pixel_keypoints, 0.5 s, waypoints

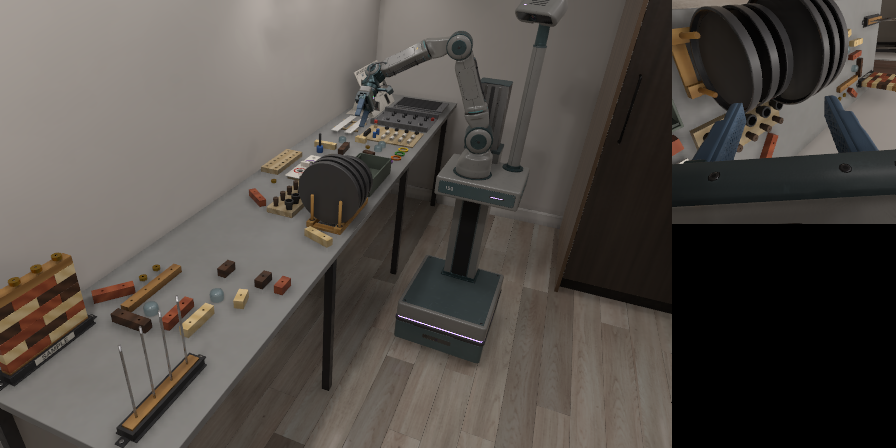R 97 -425 2034, -30 91 -29, -25 -37 -90, 70. Base. Camera 980, 3 -87 -50

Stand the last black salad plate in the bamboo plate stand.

done
